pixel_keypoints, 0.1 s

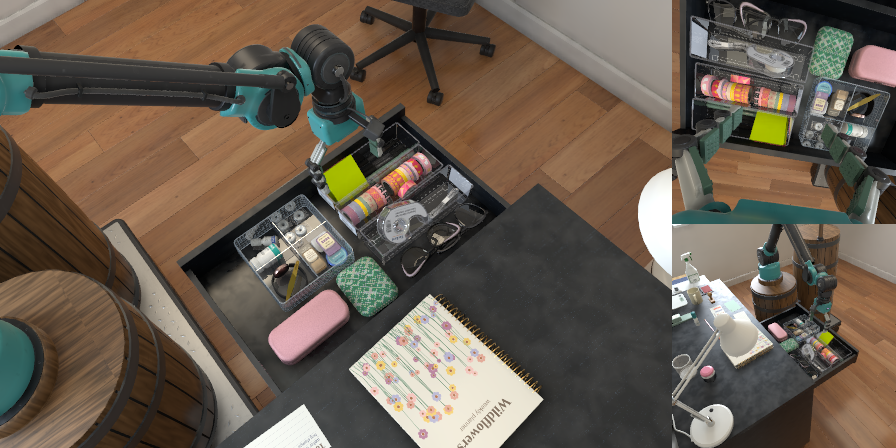R 27 -98 1020, 18 58 80, -78 58 -24, 111. Camera 1004, -9 -48 -87

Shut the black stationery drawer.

R496347507534391503484445506
